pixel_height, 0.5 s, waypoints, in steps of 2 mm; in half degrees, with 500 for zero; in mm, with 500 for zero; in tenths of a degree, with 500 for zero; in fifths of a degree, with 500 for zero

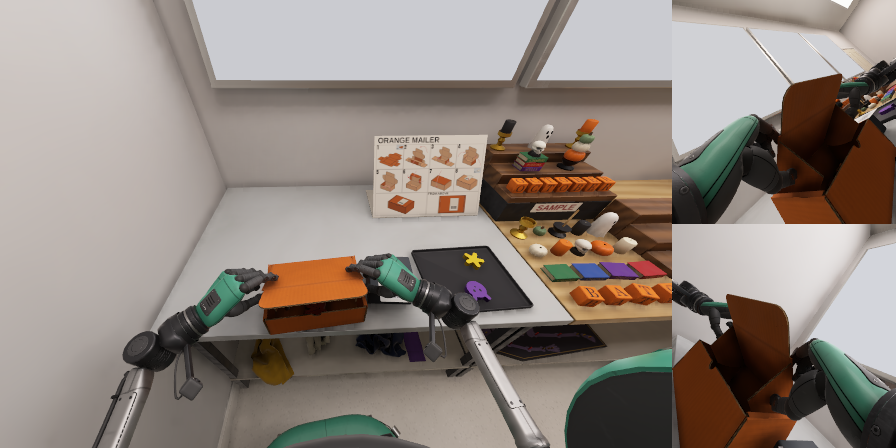R 51 453 302, -73 54 41, -49 -84 22, 24, tips 15 20 124, 15 74 125, 6 43 74, -10 40 66, -22 39 60. L -146 448 274, 61 53 59, -41 85 -33, 19, tips 14 -23 124, 15 -71 125, 6 -43 72, -10 -41 64, -22 -39 58. Base. Head -9 40. Camera 1381, 1 68 73, 100 -1 0

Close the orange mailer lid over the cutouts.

R355276464500500500498t502501501i500498500m499500500r499500500l501500500 L260274482485489509521t501516500i500484500m500500502r500500502l501500501 B500500500
